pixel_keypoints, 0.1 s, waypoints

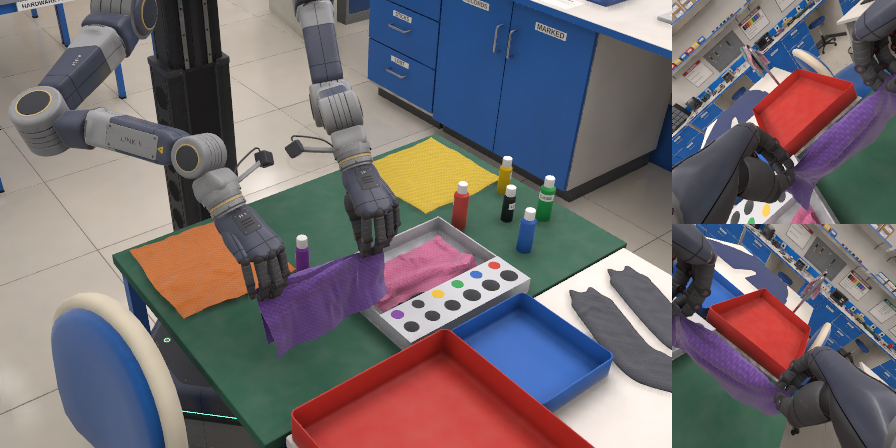R -106 99 1234, 11 86 50, 66 31 -68, 0, tips 17 45 121, 21 59 124, 4 59 124, -12 56 122, -28 58 109. L 49 40 1319, 3 89 45, -43 -40 81, 0, tips 16 -43 123, 21 -57 125, 4 -57 124, -12 -53 122, -28 -54 109. Base. Camera 958, 0 -82 -57

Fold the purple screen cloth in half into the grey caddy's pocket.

R440489504446579507455587504t500504499i499496499m500500499r500500500l500501500 L542433505540522506545531507t500491497i499507498m500502499r500499500l500499500 B500500500
